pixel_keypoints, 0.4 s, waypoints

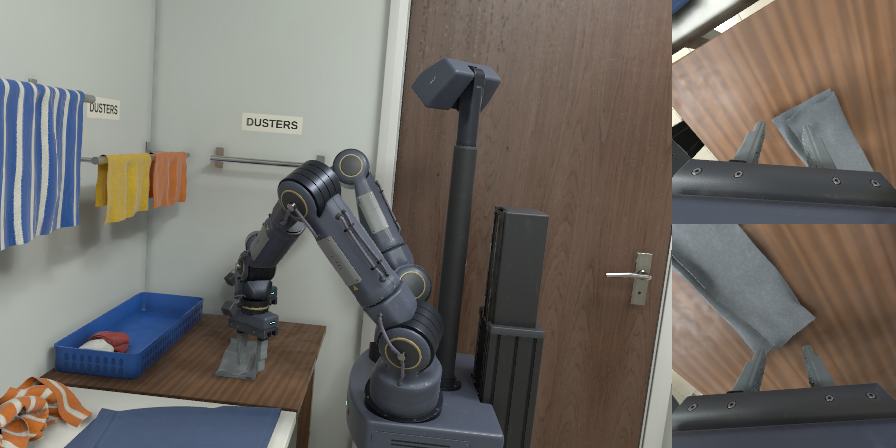R -216 276 1654, -7 99 13, -81 -13 58, 46. L -193 312 1418, -8 99 15, -80 -15 58, 46. Base. Camera 552, 8 -99 -13

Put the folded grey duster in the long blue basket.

R417587495419659486411649499 L411626498403694507412710492 B500500500
